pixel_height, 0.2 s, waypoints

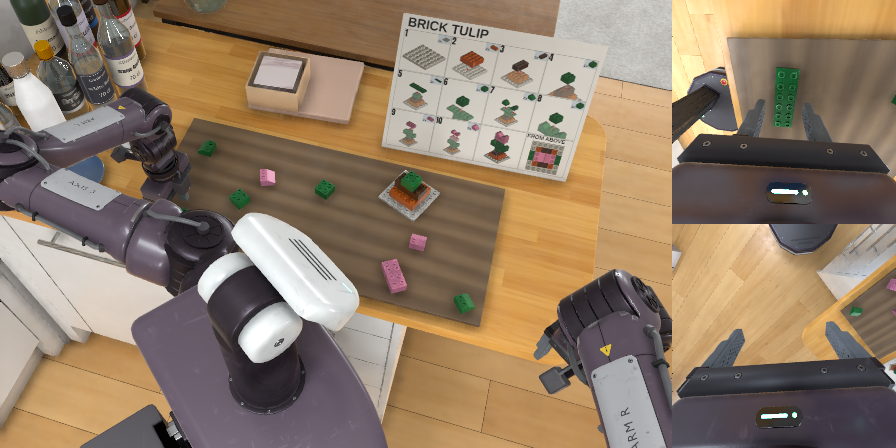R 322 852 287, 0 100 0, -56 0 83, 110. L -331 1125 765, 0 100 0, 35 0 94, 49. Base. Camera 1176, 0 84 54, 100 0 0

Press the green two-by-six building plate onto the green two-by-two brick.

R573385323 L177209034500500500500 B500500500
